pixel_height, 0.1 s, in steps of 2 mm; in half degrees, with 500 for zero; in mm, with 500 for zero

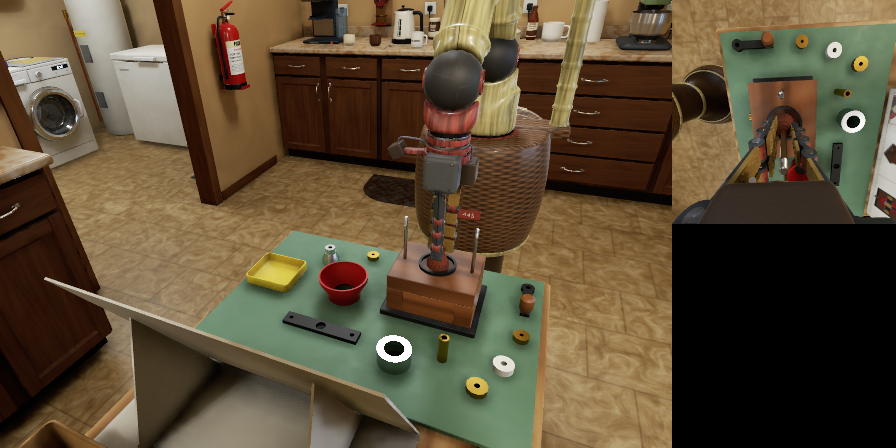R 158 421 624, 0 100 1, -42 1 -91, 19. Camera 1399, -3 51 86, 100 5 0

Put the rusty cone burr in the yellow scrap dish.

R438242491500500500490
